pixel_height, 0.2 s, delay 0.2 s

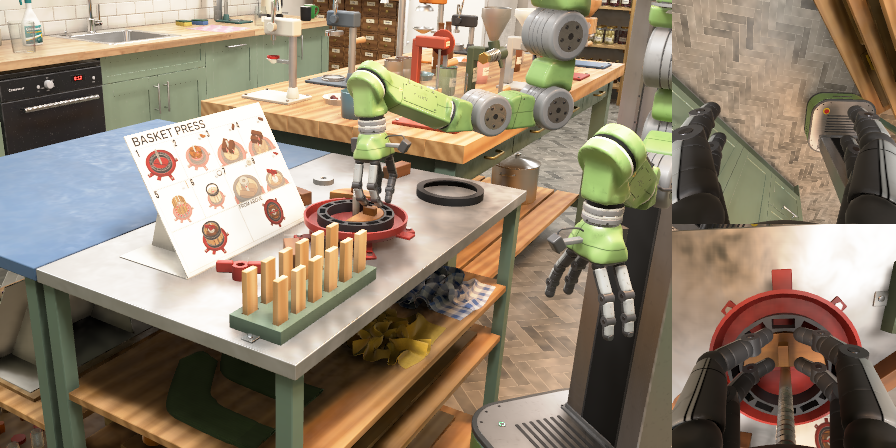R 102 530 1557, 10 99 -6, -55 0 -84, 20, tips 18 -18 147, 18 18 147, -18 19 146, -18 -19 147. L 415 539 1067, 0 100 0, -33 0 94, 126, tips 18 74 147, 18 -74 147, -18 -74 147, -18 74 147. Base. Camera 630, 1 36 93, 100 -2 0

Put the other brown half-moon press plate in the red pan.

R386195101497526515504t500498500i500502500m500501500r500499500 L586307091 B500500500
